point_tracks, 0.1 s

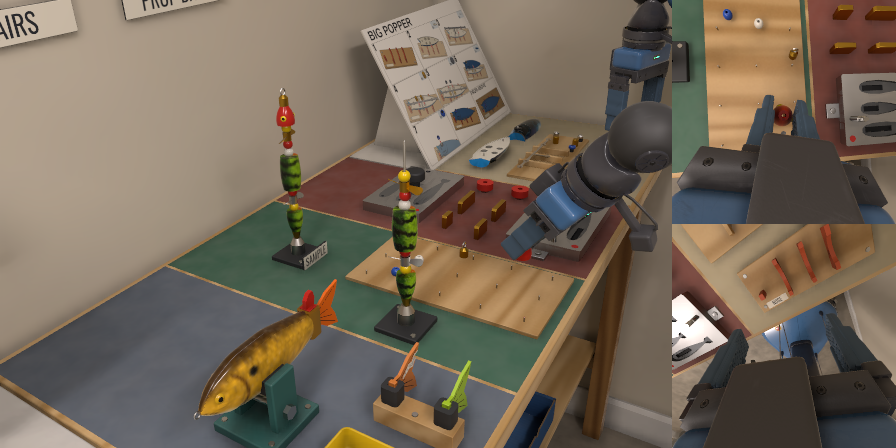R 514 -185 1102, 6 89 46, 80 -31 51, 94. L 247 24 847, -37 52 77, 73 -35 59, 25. Base. Camera 489, -6 -89 -46
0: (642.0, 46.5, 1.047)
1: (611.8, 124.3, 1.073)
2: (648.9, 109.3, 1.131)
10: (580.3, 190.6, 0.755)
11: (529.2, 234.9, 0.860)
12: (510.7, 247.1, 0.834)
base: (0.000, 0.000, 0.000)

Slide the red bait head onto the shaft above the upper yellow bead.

0: (642.1, 46.5, 1.048)
1: (611.8, 124.4, 1.073)
2: (648.9, 109.4, 1.131)
10: (584.3, 150.4, 0.733)
11: (527.0, 202.4, 0.834)
12: (512.4, 212.9, 0.810)
